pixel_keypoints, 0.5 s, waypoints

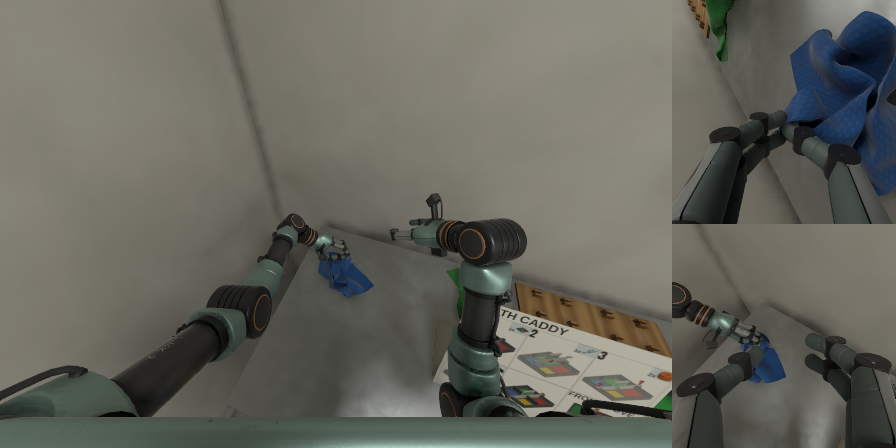R 177 14 577, -27 -6 96, 95 -20 26, 41, tips 0 -30 146, 12 29 147, -12 29 147. L 30 116 829, 73 44 51, -66 64 40, 0, tips 0 6 146, 12 -5 146, -12 -4 147. Base. Head 0 49. Camera 1595, 0 -66 -75

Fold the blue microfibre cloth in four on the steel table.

R589518609552523591574523588t500500500i500500500m500500500 L482526500t500478487i500516492m500518490 B500500500
